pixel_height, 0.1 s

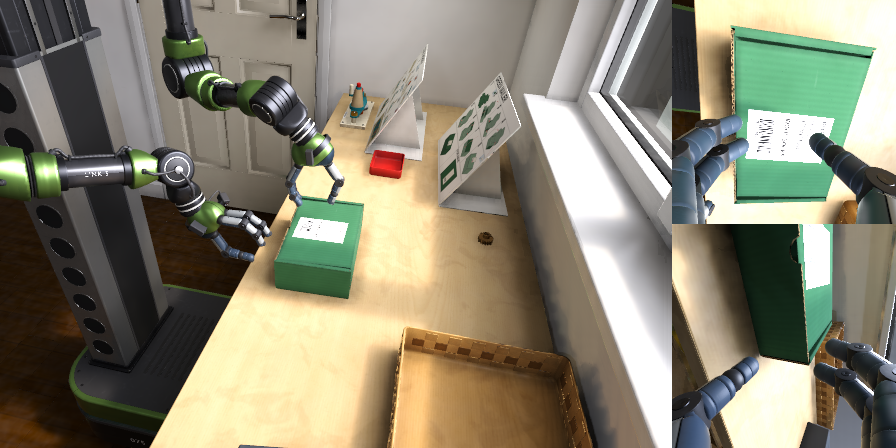R -145 621 737, 86 48 -20, 46 -88 -11, 55, tips 0 -32 145, 12 45 147, -12 34 146. L -15 557 845, 11 99 -5, 99 -11 -13, 58, tips 0 32 146, 12 -46 147, -12 -40 147. Base. Camera 698, 3 60 80, 100 -5 0

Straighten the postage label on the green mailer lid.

R240244112500500499492t500500500i500486500m500497500 L325177158494489507489t500500500i500515500m500508500 B500500500
